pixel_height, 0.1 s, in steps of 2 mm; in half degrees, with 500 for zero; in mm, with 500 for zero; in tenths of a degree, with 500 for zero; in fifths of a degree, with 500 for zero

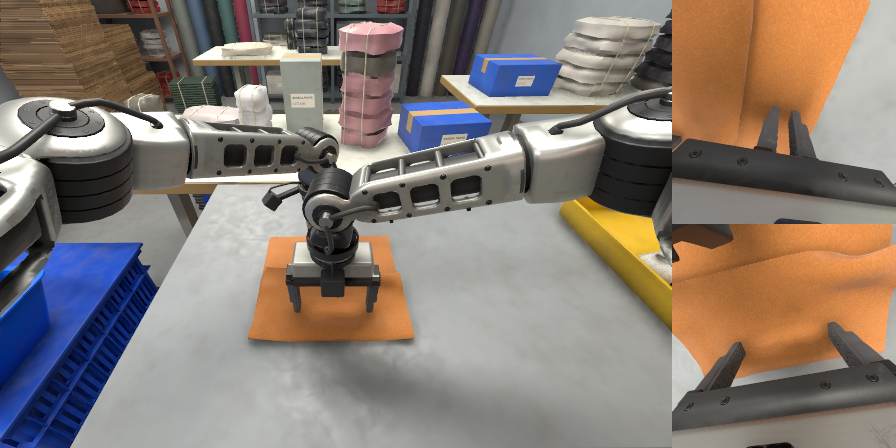R -4 409 281, 0 100 -1, 100 0 0, 108. L -21 412 421, 6 100 1, -3 0 100, 14. Base. Head 0 40. Camera 1175, 0 65 76, 100 0 0

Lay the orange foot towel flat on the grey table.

R332304381500497500500 L325245379500500501500 B500500500 E500499
